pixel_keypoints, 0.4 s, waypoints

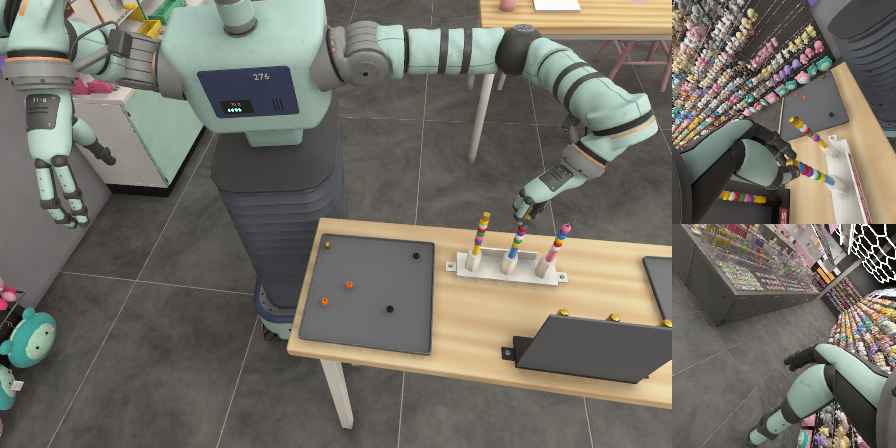R -291 -44 505, 9 62 78, -3 79 -62, 81, tips 13 -10 103, 18 89 104, 3 90 105. L 341 -14 745, 9 62 78, 91 -37 18, 6, tips 13 -31 104, 20 -49 105, 5 -48 105. Base. Camera 1592, -9 -62 -78

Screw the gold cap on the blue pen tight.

R193318500 L710413500693477507686494494t500501500i500498500m500498500
